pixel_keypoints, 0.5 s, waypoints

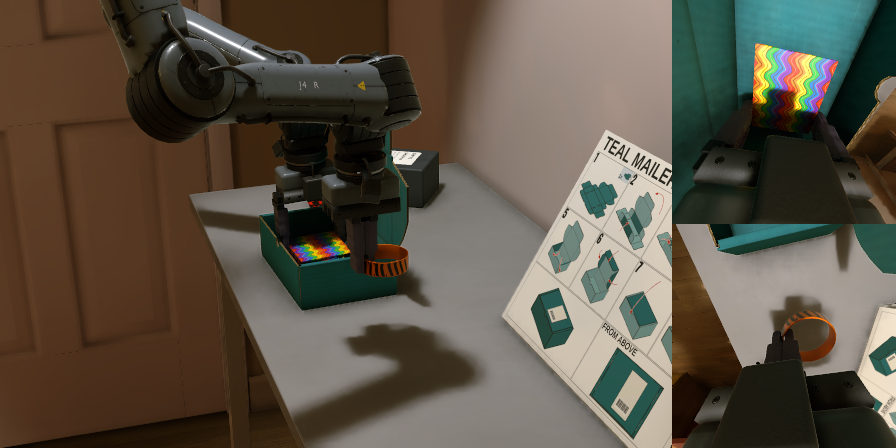R 36 51 1524, 3 93 36, 95 -14 29, 5. L -39 22 1822, 7 93 36, -95 17 -27, 84. Base. Camera 706, -4 -93 -36

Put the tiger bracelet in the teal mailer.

R508412520501538519520533520 L470433505443546505508526506 B500500500
